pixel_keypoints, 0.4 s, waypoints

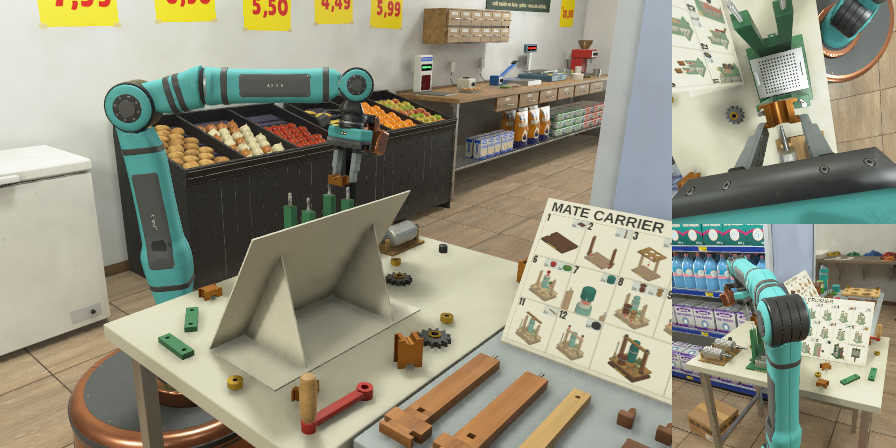R 22 -121 1466, -12 97 19, -73 -22 65, 45. Base. Camera 1401, 0 -95 -31

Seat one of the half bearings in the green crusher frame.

R514380510515453512499448507
